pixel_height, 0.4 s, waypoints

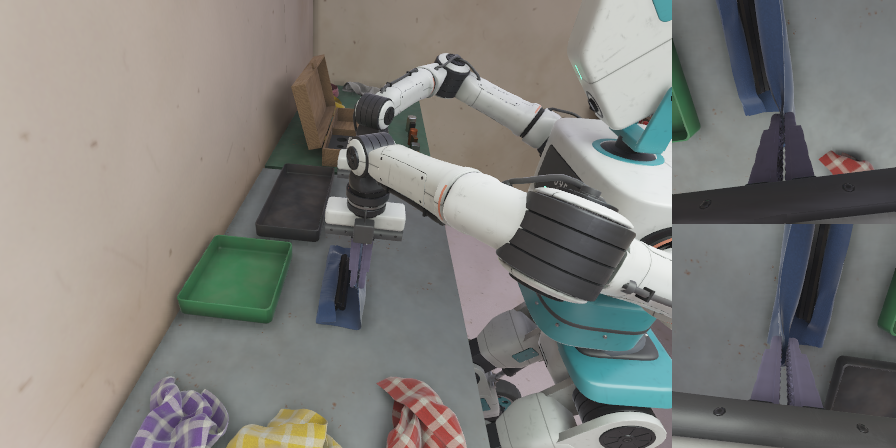R 85 507 722, 0 100 0, -99 0 11, 7. L 63 503 521, -1 100 0, 99 1 -11, 4. Base. Camera 624, 2 58 81, 100 -4 0

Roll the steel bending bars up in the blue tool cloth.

R366218121500500499498 L361277125500500499496 B500500500
